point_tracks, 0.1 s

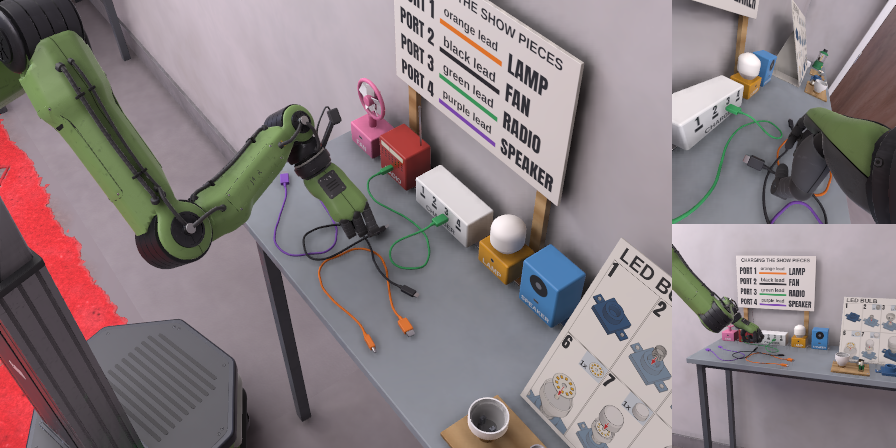R 45 3 1453, 28 58 77, 54 56 -62, 14, tips 17 26 106, 18 68 108, 7 44 74, -10 40 66. Base. Camera 1127, -8 -67 -74
0: (341.9, 183.0, 1.361)
1: (355.0, 219.4, 1.464)
2: (366.0, 230.4, 1.442)
3: (0.017, 0.026, 0.106)
4: (0.018, 0.068, 0.108)
5: (0.007, 0.044, 0.074)
6: (-0.010, 0.040, 0.066)
base: (0.000, 0.000, 0.000)

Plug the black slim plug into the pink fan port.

0: (343.7, 182.8, 1.366)
1: (356.3, 218.7, 1.469)
2: (367.3, 229.8, 1.448)
3: (0.017, 0.027, 0.106)
